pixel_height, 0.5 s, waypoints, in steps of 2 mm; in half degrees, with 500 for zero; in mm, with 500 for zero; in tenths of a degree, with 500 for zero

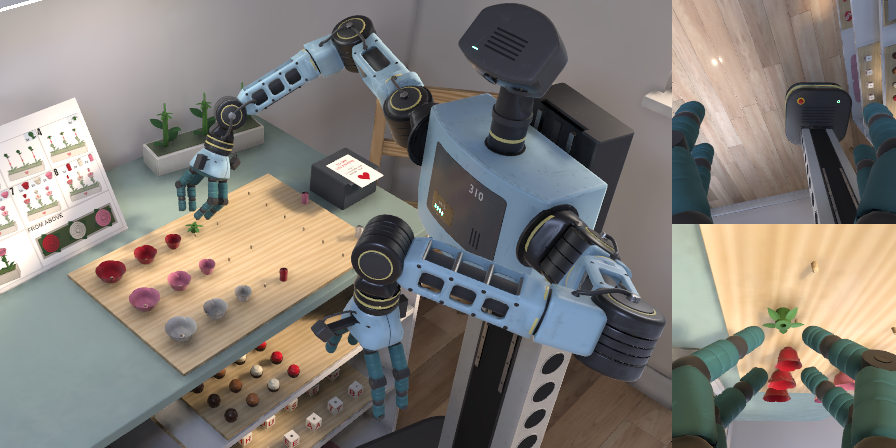R -211 1147 1524, -29 86 -41, 82 0 -58, 27, tips 19 -22 131, 19 21 131, -19 21 131, -19 -21 131. L 113 902 848, 0 100 0, -49 0 87, 112, tips 19 66 131, 19 -66 131, -19 -66 131, -19 66 131. Base. Camera 2012, 5 61 79, 100 -8 0

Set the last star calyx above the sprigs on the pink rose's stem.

R191222419500499501500t500500500i500500500m500500500r500500500 L365371555 B500500500
